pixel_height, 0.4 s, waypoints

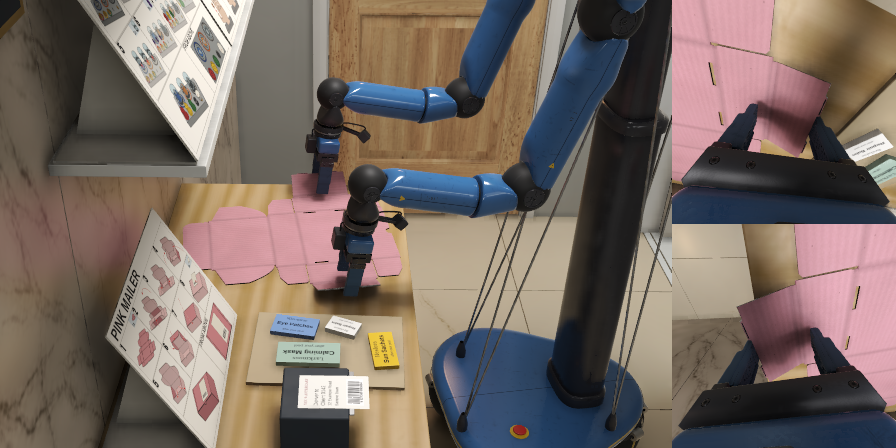R -30 1033 1829, -14 99 -7, 16 -4 -99, 71. L 32 1032 1432, -15 99 2, 15 5 -99, 71. Base. Camera 1061, 0 53 85, 100 -1 0

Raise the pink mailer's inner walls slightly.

R321176053498500502499 L344261054501500502499 B500500500
